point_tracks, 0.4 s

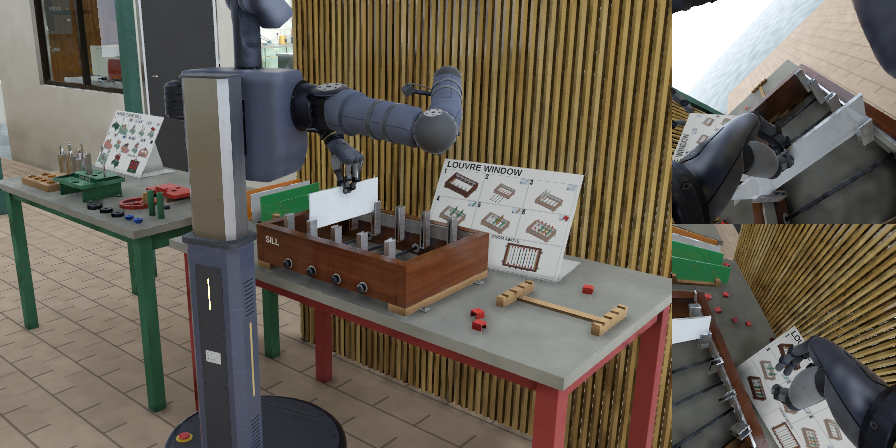R 284 -204 1927, 1 96 28, 16 -28 95, 20, tips 16 29 124, 24 64 126, 6 65 125, -10 40 66, -21 39 59. L 26 -100 1965, 4 97 24, -67 -16 73, 0, tips 15 -38 125, 23 -54 125, 6 -53 125, -10 -43 56, -22 -42 50. Base. Camera 683, -1 -96 -28
0: (440.0, 104.3, 1.893)
1: (438.5, 149.8, 1.908)
2: (438.8, 147.2, 1.946)
3: (0.016, 0.029, 0.124)
4: (0.024, 0.064, 0.126)
5: (0.006, 0.065, 0.125)
6: (-0.010, 0.040, 0.066)
7: (-0.021, 0.039, 0.059)
10: (342.9, 144.3, 1.936)
11: (341.9, 186.7, 1.972)
12: (346.8, 187.6, 1.958)
13: (0.015, -0.038, 0.125)
14: (0.023, -0.054, 0.125)
15: (0.006, -0.053, 0.125)
16: (-0.010, -0.043, 0.056)
17: (-0.022, -0.042, 0.050)
base: (0.000, 0.000, 0.000)

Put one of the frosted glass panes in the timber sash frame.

0: (439.9, 104.3, 1.893)
1: (438.4, 149.7, 1.907)
2: (438.7, 147.1, 1.946)
4: (0.024, 0.065, 0.125)
10: (343.2, 162.5, 1.949)
11: (342.0, 204.2, 1.986)
12: (346.8, 205.3, 1.972)
13: (0.015, -0.052, 0.120)
14: (0.022, -0.049, 0.123)
15: (0.005, -0.044, 0.121)
16: (-0.011, -0.042, 0.056)
17: (-0.021, -0.041, 0.051)
